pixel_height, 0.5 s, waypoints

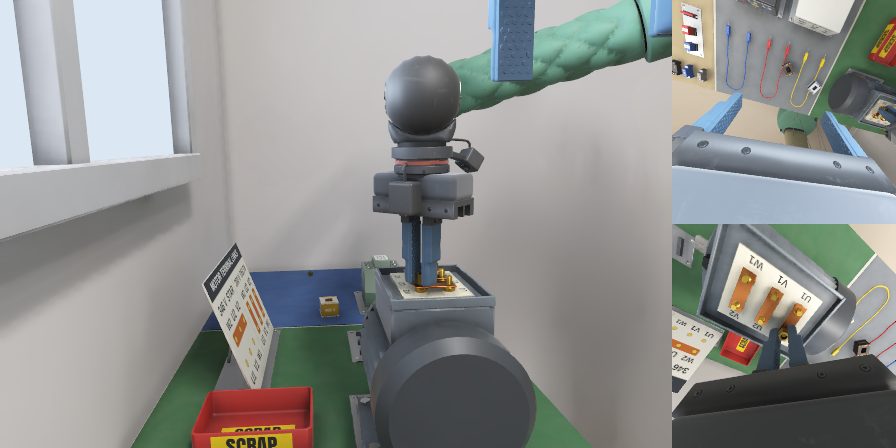R 99 159 580, 0 100 0, 74 1 -67, 12. L 104 -42 221, 0 100 0, -11 0 99, 110. Base. Camera 389, 0 16 99, 100 3 0

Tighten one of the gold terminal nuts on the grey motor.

R421272231500594500488 L576034432500500500500 B500500500
